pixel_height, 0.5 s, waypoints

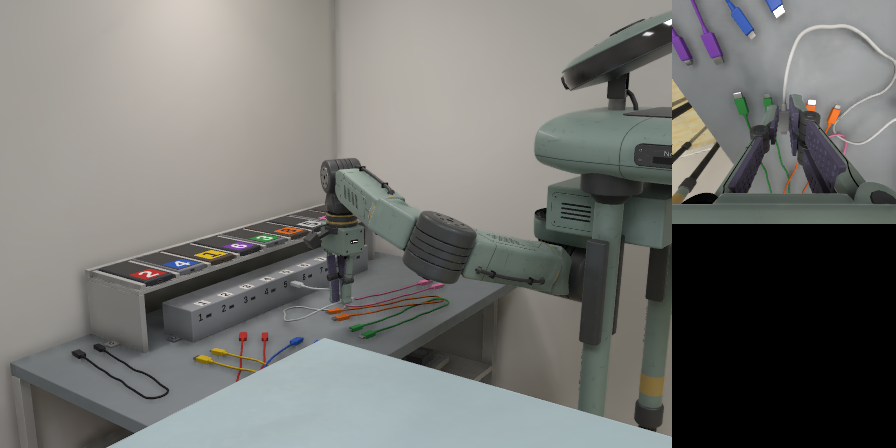R 7 496 1440, 0 100 0, -55 0 83, 12. Base. Camera 570, 0 23 97, 100 2 0

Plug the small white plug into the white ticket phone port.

R369255121500434500488 B500500500
